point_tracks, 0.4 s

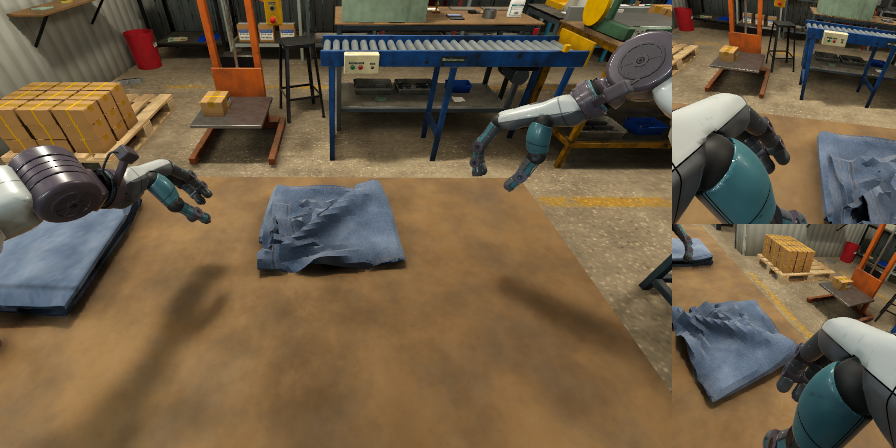R 314 -98 636, -22 83 51, -65 -51 56, 45, tips 21 25 153, 30 90 155, 6 90 155. L -282 -41 680, 58 46 67, 30 64 -70, 56, tips 21 -20 153, 30 -96 154, 6 -96 154. Base. Head 0 43. Camera 593, 0 -73 -68
0: (526.7, 111.7, 0.575)
1: (510.4, 180.3, 0.618)
2: (479.9, 166.3, 0.654)
3: (0.021, 0.025, 0.153)
4: (0.030, 0.090, 0.155)
5: (0.006, 0.090, 0.155)
10: (145.2, 171.0, 0.599)
11: (200.9, 214.8, 0.653)
12: (200.7, 193.1, 0.706)
13: (0.021, -0.020, 0.153)
14: (0.030, -0.096, 0.154)
15: (0.006, -0.096, 0.154)
base: (0.000, 0.000, 0.000)
head: (-0.001, 0.750)

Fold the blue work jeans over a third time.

0: (526.6, 111.6, 0.575)
1: (510.2, 180.2, 0.618)
2: (479.9, 166.2, 0.654)
4: (0.030, 0.090, 0.154)
10: (187.9, 157.8, 0.611)
11: (229.6, 209.3, 0.668)
12: (227.1, 187.9, 0.723)
13: (0.021, -0.018, 0.153)
14: (0.030, -0.097, 0.154)
15: (0.006, -0.098, 0.154)
